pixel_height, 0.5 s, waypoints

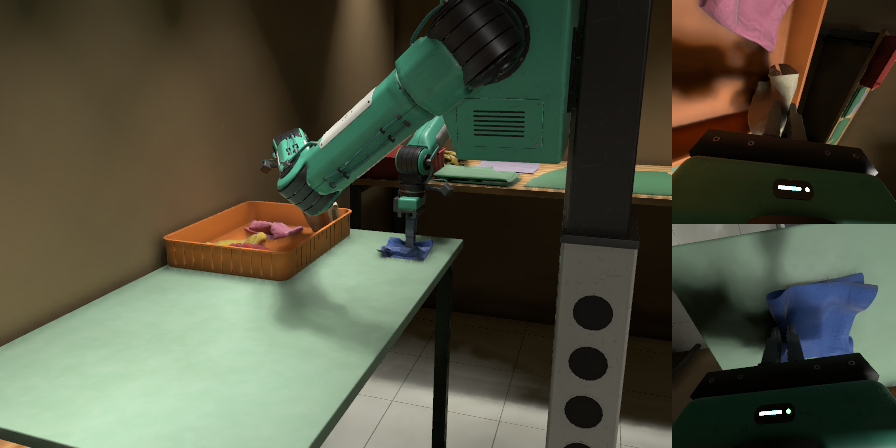R 186 474 1605, -2 100 -5, -33 -5 -94, 9. L -55 372 1674, 25 74 63, 28 -67 69, 10. Base. Camera 489, 0 26 97, 100 1 0

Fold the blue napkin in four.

R410241015500500500498 L309214080499500501498 B500500500
